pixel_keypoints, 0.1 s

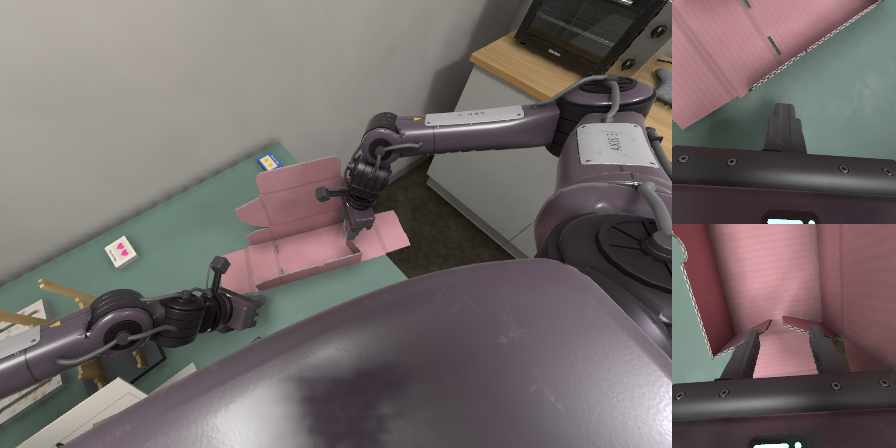R 32 5 705, -16 50 85, -24 -86 45, 51. L -175 175 624, 36 12 93, 90 23 -37, 0. Base. Head -26 60. Camera 1515, 0 -50 -87

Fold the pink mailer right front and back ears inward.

R522464515516523509508484515 L384624502428614500419609504
